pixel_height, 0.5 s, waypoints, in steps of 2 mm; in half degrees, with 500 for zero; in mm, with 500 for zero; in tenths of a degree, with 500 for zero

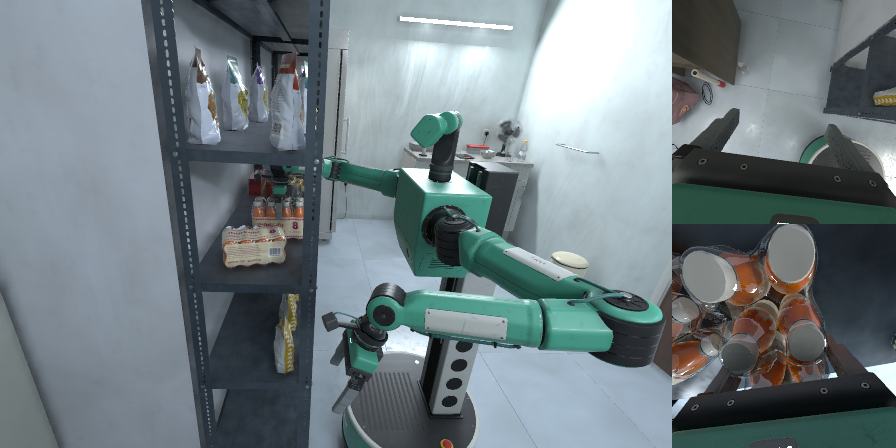R -192 489 1275, 0 100 0, -1 0 100, 94. L 40 569 521, -39 92 -2, -4 1 100, 110. Base. Camera 1518, 2 38 92, 100 -6 0

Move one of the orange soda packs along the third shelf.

R277204522500520500491 L337381475 B500500500
